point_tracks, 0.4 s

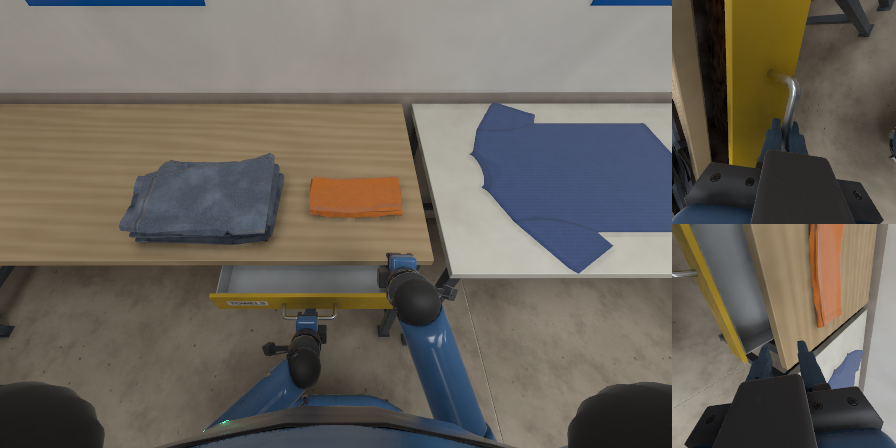R 132 98 718, 1 -12 99, 2 -99 -12, 38. L -69 250 839, -1 -17 99, 1 99 17, 12. Base. Head 0 55. Camera 1545, 0 -57 -82
0: (402.2, 280.9, 0.599)
1: (391.1, 277.4, 0.721)
2: (392.2, 253.0, 0.714)
10: (305.7, 338.7, 0.720)
11: (309.6, 320.4, 0.841)
12: (309.3, 309.5, 0.836)
base: (0.000, 0.000, 0.000)
head: (0.000, 0.958)

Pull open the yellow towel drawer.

0: (402.2, 281.1, 0.598)
1: (391.1, 277.4, 0.721)
2: (392.2, 253.1, 0.714)
10: (305.3, 339.3, 0.719)
11: (309.5, 319.2, 0.839)
12: (309.3, 312.2, 0.836)
base: (-0.015, 0.000, 0.000)
head: (0.002, 0.959)
